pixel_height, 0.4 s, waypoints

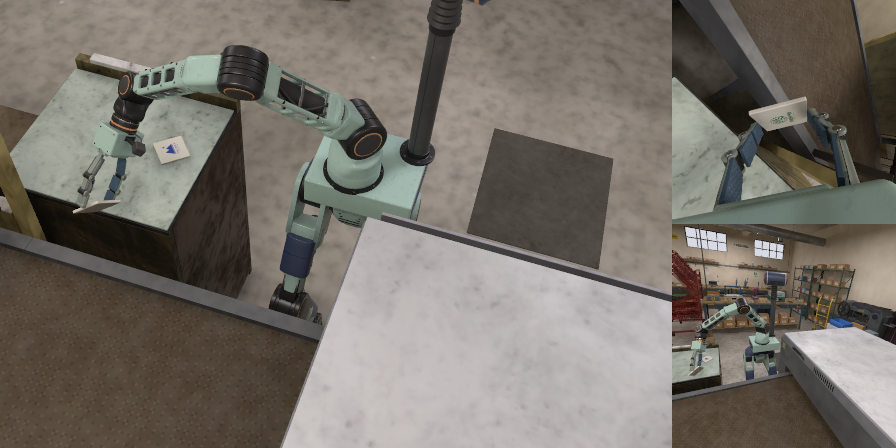R -493 1468 1144, -37 74 -56, -46 -67 -59, 79. Camera 1589, 4 80 60, 100 -5 0

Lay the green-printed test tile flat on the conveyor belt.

R097238117526466536490
